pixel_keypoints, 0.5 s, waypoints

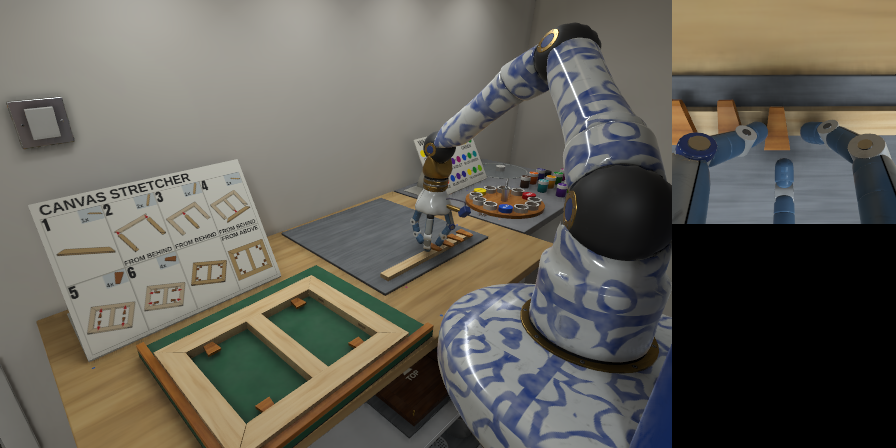R 243 47 1055, 0 90 43, -98 8 -16, 34, tips 0 -25 147, 22 13 147, -22 13 147. Base. Camera 1325, -2 -91 -42

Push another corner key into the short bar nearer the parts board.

R595460498601523499579527497t500500500i500500500m500500500 B500500500
